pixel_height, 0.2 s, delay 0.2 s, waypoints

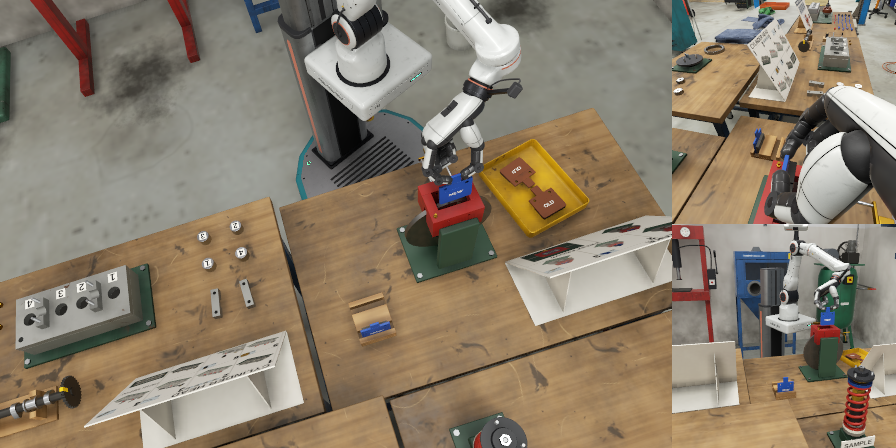R 124 1058 615, 13 82 -56, -98 0 -22, 8, tips 24 45 154, 26 84 157, 9 64 89, -14 61 79, -31 59 72. Camera 1440, -13 89 44, 99 14 0

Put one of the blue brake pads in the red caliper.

R454182375500500500492t501515494i502485492m500500500r500500500l501499501
